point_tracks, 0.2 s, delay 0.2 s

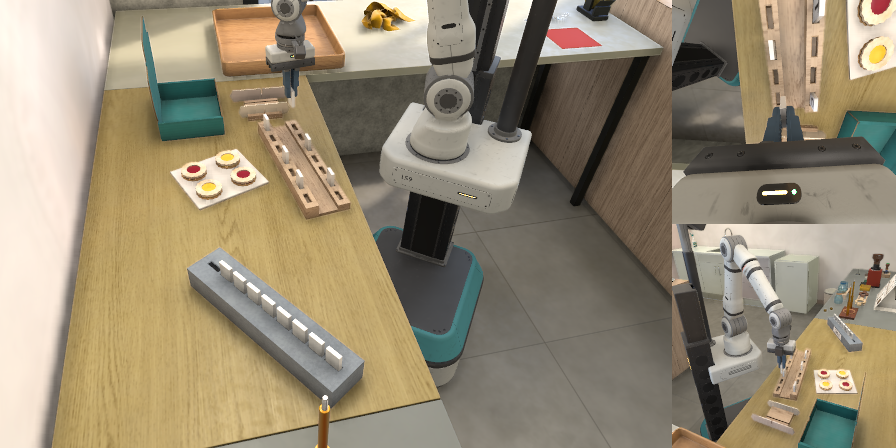R -114 -336 1345, -4 73 68, -92 24 -32, 7. Base. Camera 1612, 4 -73 -68
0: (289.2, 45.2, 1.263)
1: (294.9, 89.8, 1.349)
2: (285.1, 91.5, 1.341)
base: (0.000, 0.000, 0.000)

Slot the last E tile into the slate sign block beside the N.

0: (274.5, 63.2, 1.174)
1: (280.3, 109.8, 1.259)
2: (272.6, 111.7, 1.251)
